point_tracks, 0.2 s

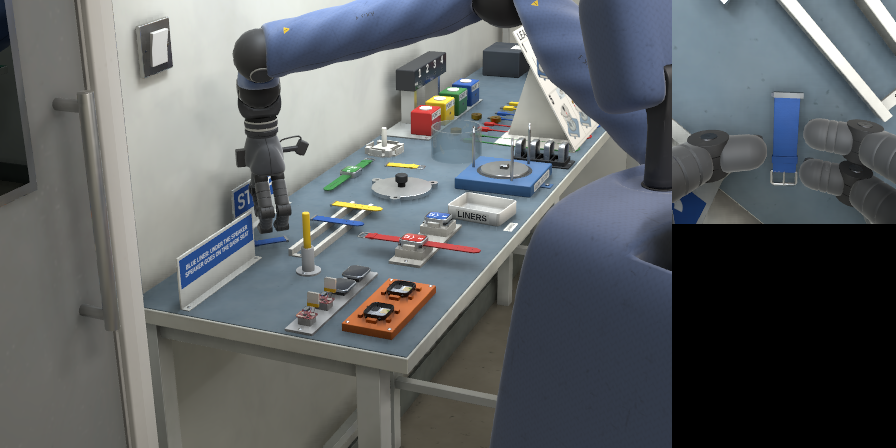R -125 4 2063, 4 93 36, 29 33 -90, 23, tips 0 -23 159, 15 22 160, -15 22 160. Base. Camera 768, -3 -93 -36
0: (262.9, 163.0, 2.020)
1: (264.5, 221.3, 2.082)
2: (270.0, 228.9, 2.044)
3: (0.000, -0.023, 0.159)
4: (0.015, 0.022, 0.160)
5: (-0.015, 0.022, 0.160)
base: (0.000, 0.000, 0.000)

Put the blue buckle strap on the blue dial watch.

0: (263.3, 172.6, 2.025)
1: (264.5, 230.6, 2.086)
2: (270.4, 238.3, 2.048)
5: (-0.015, 0.021, 0.160)
